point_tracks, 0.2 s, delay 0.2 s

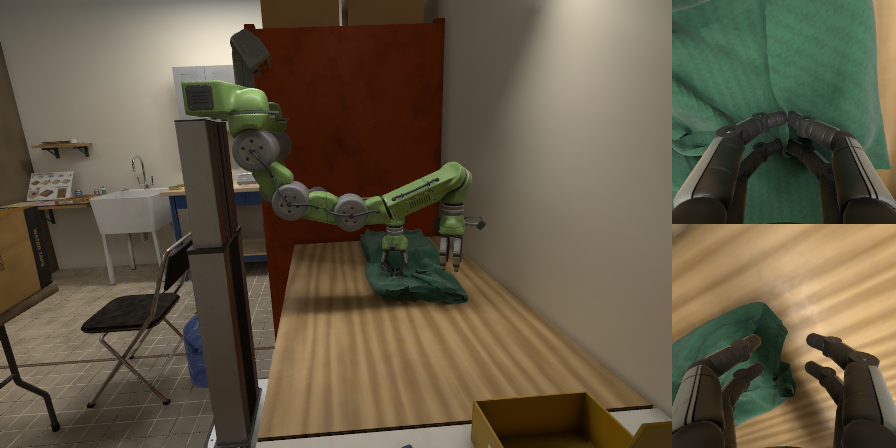R 346 115 1048, 5 97 24, -39 24 -89, 51, tips 19 -33 147, 18 33 147, -18 33 147, -18 -33 147. L 223 180 1316, 5 97 25, -96 -2 27, 0, tips 18 9 145, 18 -5 143, -18 -7 144, -18 7 144. Base. Camera 533, -5 -97 -25
0: (451.4, 222.6, 1.019)
1: (451.1, 257.4, 1.080)
2: (448.9, 265.4, 1.017)
3: (0.019, -0.033, 0.147)
4: (0.018, 0.033, 0.147)
5: (-0.018, 0.033, 0.147)
6: (-0.018, -0.033, 0.147)
10: (394.0, 240.3, 1.286)
11: (391.5, 270.6, 1.318)
12: (396.9, 270.9, 1.313)
13: (0.018, 0.009, 0.145)
14: (0.018, -0.005, 0.143)
15: (-0.018, -0.007, 0.144)
16: (-0.018, 0.007, 0.144)
base: (0.000, 0.000, 0.000)

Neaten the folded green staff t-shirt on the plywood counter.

3: (0.019, -0.034, 0.147)
4: (0.018, 0.034, 0.147)
6: (-0.018, -0.034, 0.147)
10: (392.7, 234.6, 1.278)
11: (390.2, 265.1, 1.311)
12: (395.6, 265.4, 1.305)
13: (0.018, -0.011, 0.134)
14: (0.018, 0.021, 0.127)
15: (-0.018, 0.023, 0.126)
16: (-0.018, -0.022, 0.127)
